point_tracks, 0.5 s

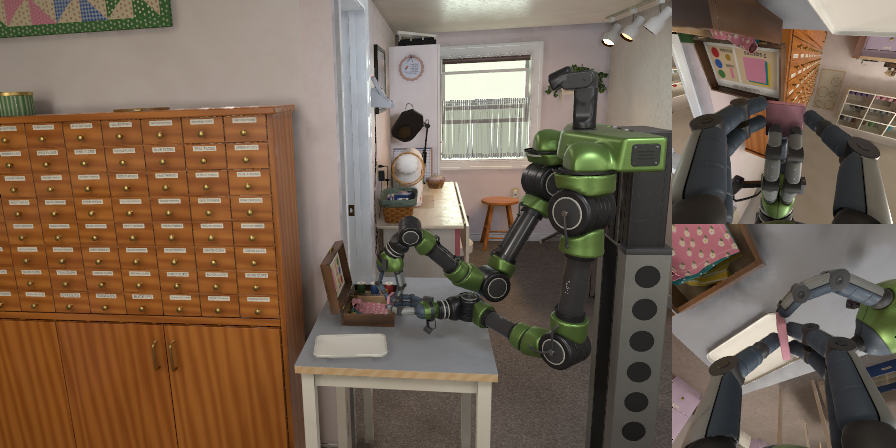R 177 234 1798, 4 97 23, 87 8 -49, 4, tips 0 -11 145, 12 9 147, -12 11 147. L 190 260 1802, -87 -8 49, -50 22 -84, 40, tips 0 30 145, 12 -26 147, -12 -27 146. Base. Camera 1595, -4 -97 -23
0: (388.9, 259.6, 1.771)
1: (386.2, 294.5, 1.804)
2: (393.0, 295.5, 1.792)
3: (0.000, -0.011, 0.145)
4: (0.012, 0.009, 0.147)
5: (-0.012, 0.011, 0.147)
10: (428.3, 308.6, 1.743)
11: (389.5, 306.0, 1.777)
12: (397.0, 299.8, 1.827)
13: (0.000, 0.030, 0.145)
14: (0.012, -0.026, 0.147)
15: (-0.012, -0.027, 0.146)
base: (0.000, 0.000, 0.000)

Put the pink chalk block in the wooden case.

0: (388.9, 259.6, 1.771)
1: (386.8, 294.5, 1.803)
2: (392.4, 295.4, 1.793)
3: (0.000, -0.001, 0.141)
4: (0.012, 0.001, 0.144)
5: (-0.012, 0.003, 0.144)
10: (428.3, 308.5, 1.743)
11: (388.6, 306.8, 1.771)
12: (397.9, 299.0, 1.833)
13: (0.000, 0.036, 0.145)
14: (0.012, -0.035, 0.147)
15: (-0.012, -0.035, 0.147)
